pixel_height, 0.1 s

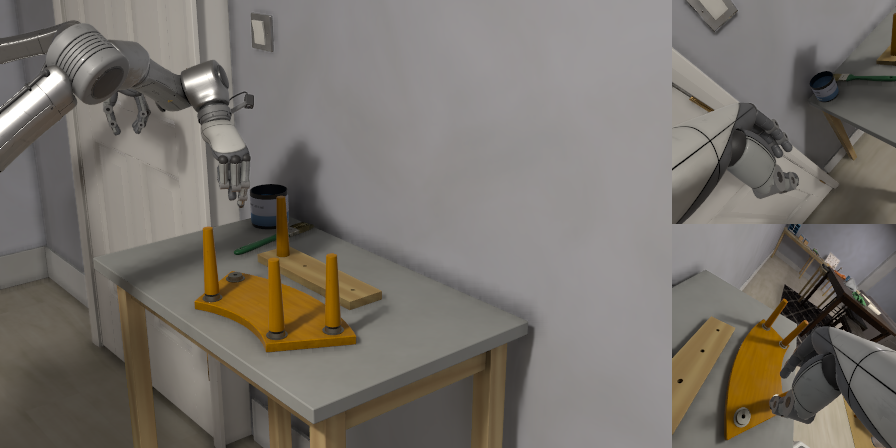R -202 551 1713, -1 100 -1, 41 0 -91, 16, tips 15 28 134, 17 74 135, 7 47 80, -11 43 71. L -507 521 2165, 0 100 0, -93 0 -36, 30, tips 15 -27 135, 25 -73 136, 6 -74 135, -11 -74 131. Base. Camera 745, -1 34 94, 100 2 0

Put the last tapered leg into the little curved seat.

R247192192501480499501t500500500i500500500m500500500r500500499 L126127224500500500499t500500500i500500499m500501500r500500500 B500500500
